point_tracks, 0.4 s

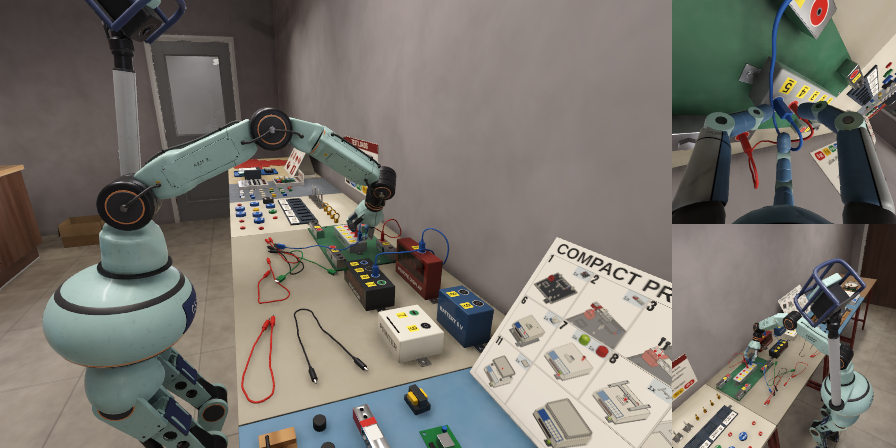R 89 24 1202, -19 56 81, -29 -82 50, 35, tips 0 -23 147, 23 13 146, -24 13 146. Base. Camera 499, -1 -94 -33
0: (370.0, 209.5, 1.105)
1: (363.4, 236.7, 1.188)
2: (358.2, 223.4, 1.216)
3: (0.000, -0.023, 0.147)
4: (0.023, 0.013, 0.146)
5: (-0.024, 0.013, 0.146)
base: (0.000, 0.000, 0.000)

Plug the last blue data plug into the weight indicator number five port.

0: (370.1, 208.9, 1.103)
1: (363.2, 235.8, 1.187)
2: (358.4, 223.3, 1.213)
3: (0.000, -0.024, 0.147)
4: (0.020, 0.012, 0.147)
5: (-0.021, 0.013, 0.147)
